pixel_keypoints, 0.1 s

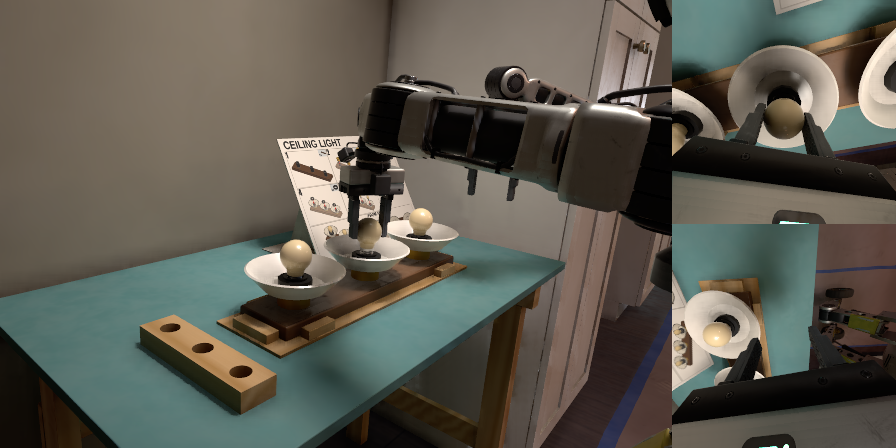R 309 -65 986, -6 97 25, 86 18 -48, 66. L 61 13 932, -6 97 26, 92 -5 38, 50. Base. Camera 367, 6 -97 -25

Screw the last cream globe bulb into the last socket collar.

R661360500 L536416500545508498516510502
